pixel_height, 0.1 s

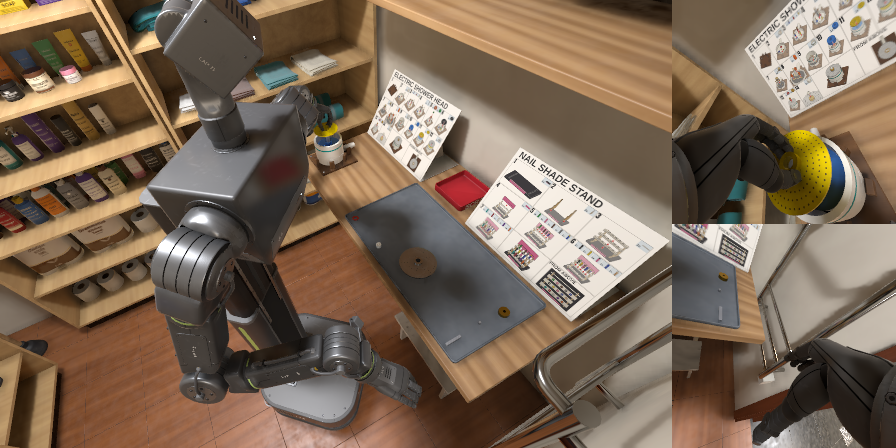R 39 786 205, 0 100 0, 96 0 -27, 81, tips 13 -10 103, 18 89 104, 3 90 105, -11 90 102, -24 88 86. L -127 747 1179, 0 100 0, -69 0 -73, 21, tips 13 -22 105, 20 -55 105, 5 -56 105, -9 -35 49, -18 -34 44. Base. Camera 925, -8 75 65, 99 11 0

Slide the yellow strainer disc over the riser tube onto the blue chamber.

R392382138500500500500t500500500 L325125178500500500485t499492498i499504499m500503499r500500500l500500500 B500500500
